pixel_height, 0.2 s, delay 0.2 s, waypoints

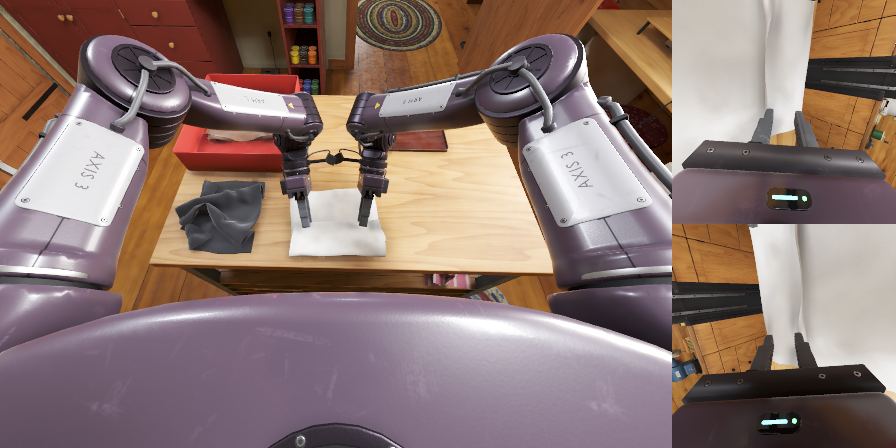R 70 554 302, -14 71 -69, 0 70 71, 30. L -77 554 299, 14 71 -69, 0 -70 -71, 30. Base. Head 0 63. Camera 604, 0 89 46, 100 0 0

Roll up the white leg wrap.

R362211065516500500510 L306210065516500500510 B500500500 E500500
